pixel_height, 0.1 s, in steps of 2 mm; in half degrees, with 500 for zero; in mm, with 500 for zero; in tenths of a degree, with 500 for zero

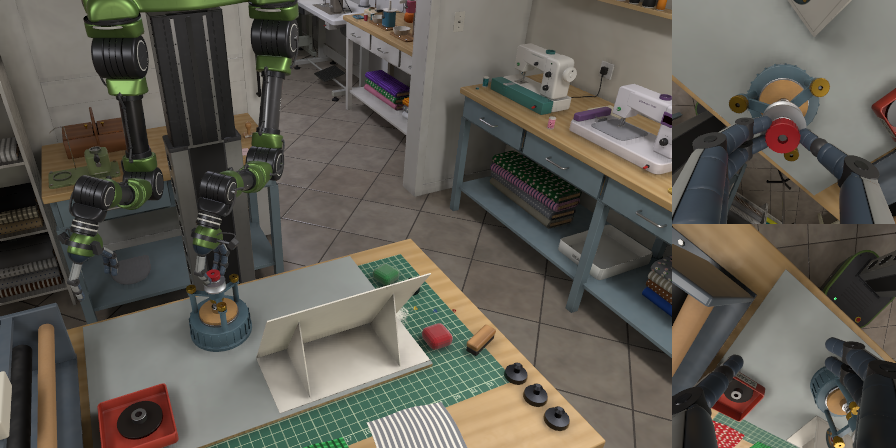R -609 900 1100, 0 100 1, 38 -1 93, 90, tips 0 -54 146, 12 53 146, -12 53 147. L -325 918 1154, 0 100 0, -41 0 -91, 28, tips 0 23 145, 12 -22 147, -12 -23 147. Base. Camera 1971, 0 55 83, 100 0 0

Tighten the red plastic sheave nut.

R095281535500500500501t500500500i500500500m500500500 L212273526500502500484t500486495i500512496m500512496 B500500500
